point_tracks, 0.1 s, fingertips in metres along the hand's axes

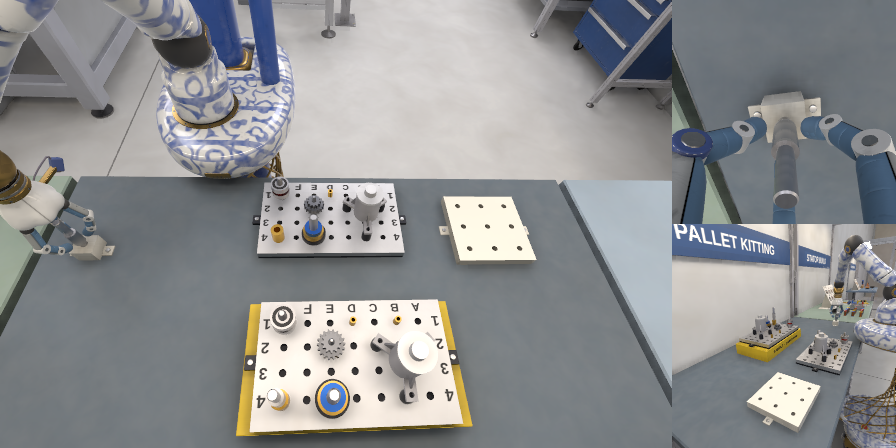R -537 23 653, -5 52 85, 81 52 -27, 34, tips 0 -25 147, 22 12 147, -21 12 147. Base. Camera 1525, 5 -53 -85
0: (25.8, 200.4, 0.551)
1: (63.6, 227.6, 0.660)
2: (79.3, 241.5, 0.646)
3 thumb: (0.000, -0.025, 0.147)
4 index: (0.022, 0.012, 0.147)
5 middle: (-0.021, 0.012, 0.147)
base: (0.000, 0.000, 0.000)

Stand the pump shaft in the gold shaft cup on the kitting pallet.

0: (25.8, 200.2, 0.551)
1: (63.8, 227.7, 0.660)
2: (79.0, 241.2, 0.646)
3 thumb: (0.000, -0.023, 0.147)
4 index: (0.019, 0.011, 0.147)
5 middle: (-0.019, 0.011, 0.147)
